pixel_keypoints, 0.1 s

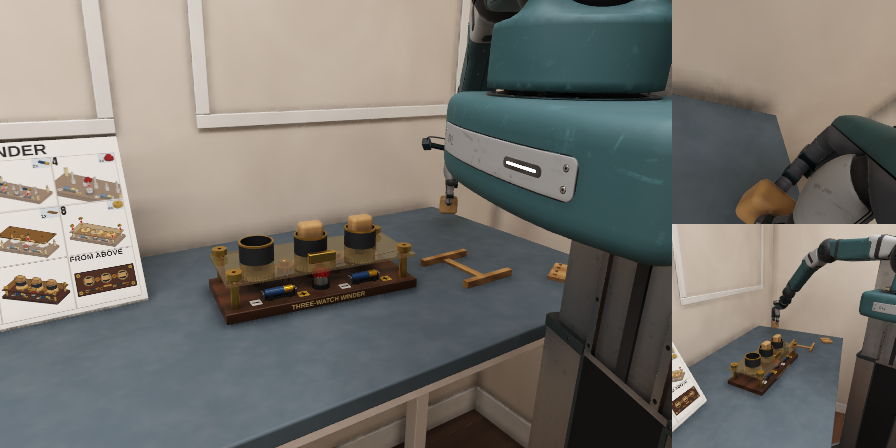R 283 -66 1214, -6 95 32, 20 -30 93, 12, tips 15 27 124, 15 64 125, 6 44 65. Base. Camera 385, 1 -95 -31

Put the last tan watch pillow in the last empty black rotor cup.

R598378488592452493592449484t500507498i501493498m500500499 B500500500
